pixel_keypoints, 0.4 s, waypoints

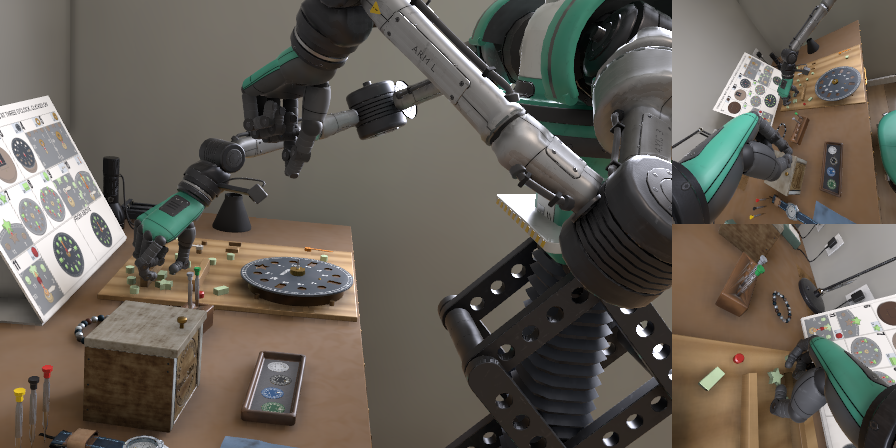R -279 87 1144, -25 91 33, -54 16 -83, 17, tips 17 25 106, 17 69 108, 6 44 74, -10 41 66, -22 39 60. L -49 -65 787, -9 96 26, 59 27 -76, 0, tips 14 -41 123, 18 -52 126, 6 -44 67, -10 -42 60, -21 -40 54. Base. Camera 1206, 10 -96 -26

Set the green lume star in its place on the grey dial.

R338478500332578499318584502t500500500i500500500m500500500r500500500l500500500 L462246500458415500449410500t501497499i500503500m500500500r500500500l500500500 B500500500
